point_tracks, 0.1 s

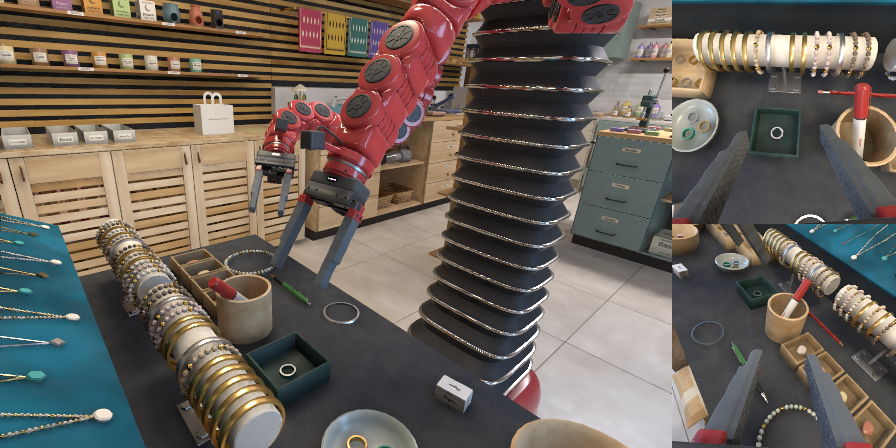R -135 -33 738, -5 80 -59, -99 -11 -7, 43. L -49 60 512, -42 89 -16, -76 -25 60, 73. Camera 385, 4 -93 -36
0: (274.8, 162.7, 0.810)
1: (282.4, 208.0, 0.741)
2: (249.9, 204.3, 0.736)
10: (336.4, 189.7, 0.531)
11: (276.2, 256.9, 0.540)
12: (324.2, 279.0, 0.484)

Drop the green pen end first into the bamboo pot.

0: (274.1, 170.5, 0.794)
1: (287.9, 220.1, 0.738)
2: (254.9, 218.2, 0.727)
10: (347.3, 197.1, 0.502)
11: (284.1, 271.1, 0.501)
12: (346.4, 294.0, 0.453)
